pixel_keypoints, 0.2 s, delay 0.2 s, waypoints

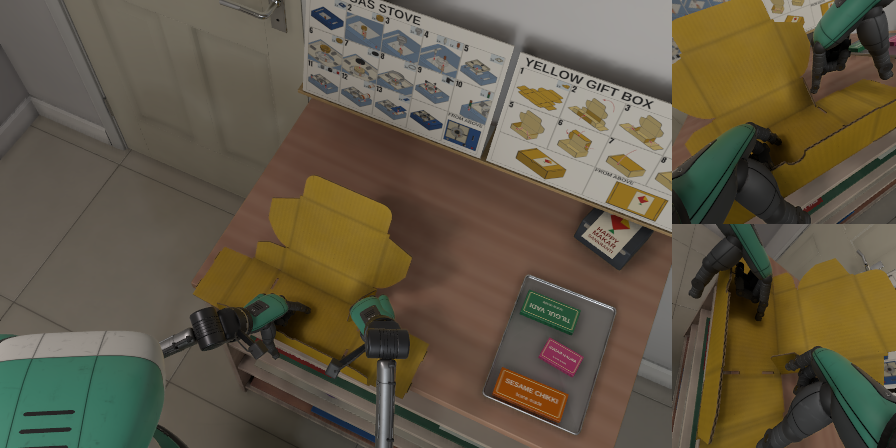R 74 212 1466, 24 43 87, -44 -75 49, 69, tips 15 -12 123, 16 101 125, 6 44 74, -10 40 66, -22 39 60. L -92 219 1524, 36 54 76, -56 78 -29, 66, tips 16 8 123, 15 -103 124, 6 -44 75, -10 -40 66, -22 -39 59. Base. Camera 1437, -2 -49 -87

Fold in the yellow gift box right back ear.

R499617529528676524514613525i501508497m500500500r500500500l500501500 L430620506443684506463640505t500499500i499511502m500501499r500500499l501500498 B500500500
